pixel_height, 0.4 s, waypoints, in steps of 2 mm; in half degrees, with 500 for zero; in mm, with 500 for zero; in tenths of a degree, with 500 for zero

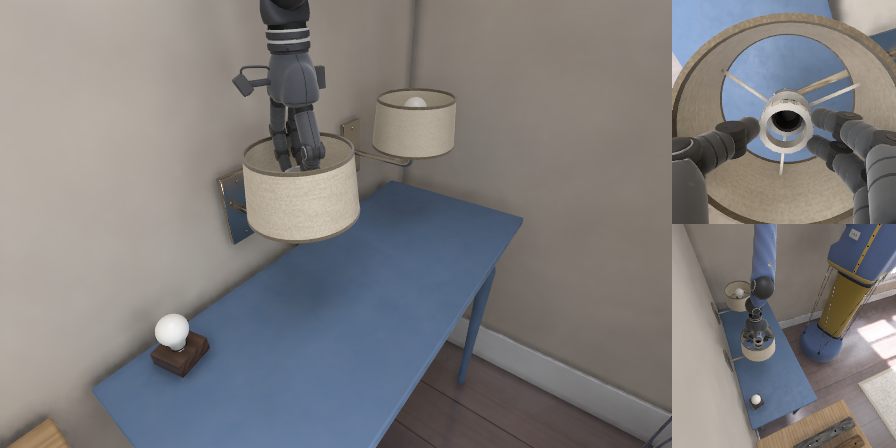R -66 245 556, 1 100 -1, -42 1 91, 48, tips 0 -35 176, 15 36 178, -15 34 178. Base. Camera 1323, -2 54 84, 100 3 0

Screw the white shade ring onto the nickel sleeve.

R301178528500502500485t500513497i500490498m500490498
